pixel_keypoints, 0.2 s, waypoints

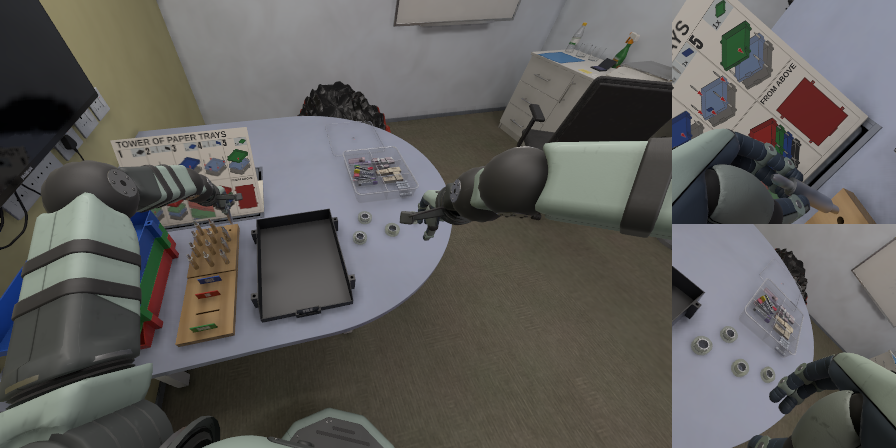R 181 7 525, 0 67 75, 9 -74 66, 30, tips 13 18 105, 20 60 105, 5 61 105, -9 34 55. L -349 -44 818, 0 65 76, 28 73 -63, 4, tips 13 -32 104, 20 -53 106, 5 -45 104, -8 -34 54. Base. Camera 706, 0 -66 -75

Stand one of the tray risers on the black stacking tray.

R606434500590520496586488504t500500500i500500500m500500500r500500500 L392426485404474490404469483t502489495i499511496m500503498r500500498 B500500500
